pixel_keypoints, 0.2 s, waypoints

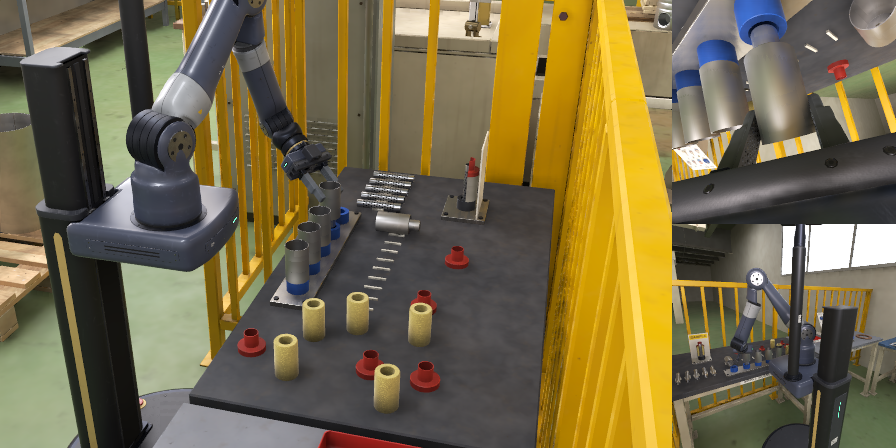R -16 -74 1876, 57 78 -26, 71 -32 63, 48. Base. Camera 908, 0 -89 -45

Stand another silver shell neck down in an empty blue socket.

R464403504484466506502455502 B500500500
